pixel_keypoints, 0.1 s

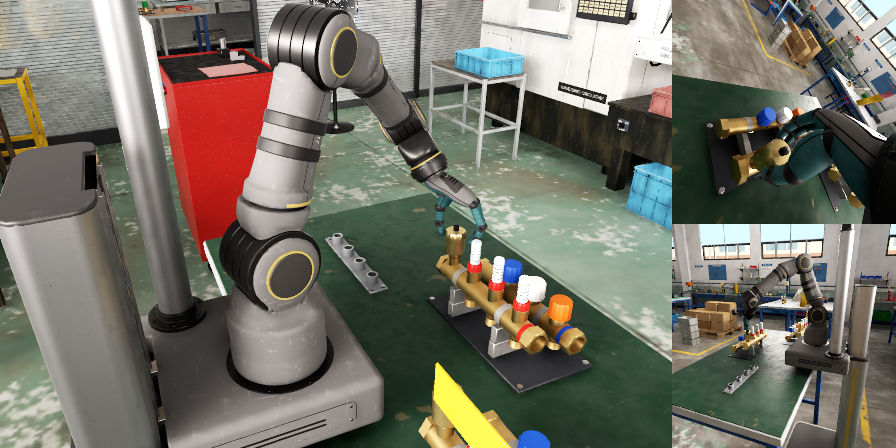R 212 17 961, 3 89 46, 83 23 -51, 44, tips 13 11 105, 20 67 105, 5 68 105. Base. Camera 620, -4 -89 -46

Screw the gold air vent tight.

R624416500602513483636511516t500500500i500500500m500500500 B500500500
